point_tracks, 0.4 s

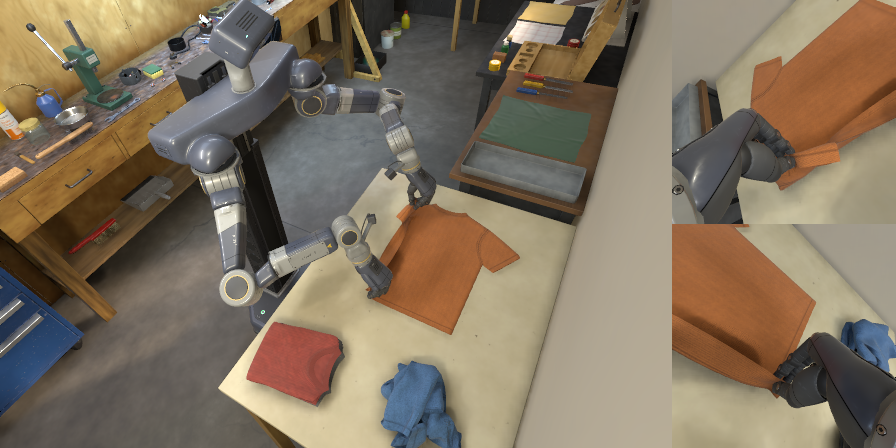R 114 180 1182, -8 57 82, 85 46 -24, 0, tips 15 35 125, 21 50 126, 4 51 125, -12 47 122, -28 49 110. L 257 -63 1308, -8 57 82, -85 -46 24, 0, tips 15 -37 125, 21 -51 126, 5 -49 126, -12 -47 122, -27 -49 110. Base. Camera 1859, -10 -66 -75
0: (381.1, 264.7, 1.084)
1: (370.9, 283.1, 1.184)
2: (376.9, 286.5, 1.179)
3: (0.015, 0.035, 0.125)
4: (0.021, 0.050, 0.126)
5: (0.004, 0.051, 0.125)
6: (-0.012, 0.047, 0.122)
7: (-0.028, 0.049, 0.110)
10: (424.4, 178.9, 1.210)
11: (411.9, 202.1, 1.311)
12: (417.5, 204.9, 1.306)
13: (0.015, -0.037, 0.125)
14: (0.021, -0.051, 0.126)
15: (0.005, -0.049, 0.126)
16: (-0.012, -0.047, 0.122)
17: (-0.027, -0.049, 0.110)
base: (0.000, 0.000, 0.000)

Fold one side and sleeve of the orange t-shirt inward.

0: (387.5, 267.8, 1.077)
1: (374.5, 284.5, 1.178)
2: (380.4, 288.1, 1.175)
3: (0.021, 0.077, 0.102)
4: (0.018, 0.027, 0.114)
5: (0.005, 0.040, 0.119)
10: (440.2, 185.5, 1.196)
11: (424.1, 207.3, 1.297)
12: (429.7, 210.4, 1.294)
13: (0.021, -0.078, 0.102)
14: (0.019, -0.027, 0.114)
15: (0.005, -0.036, 0.119)
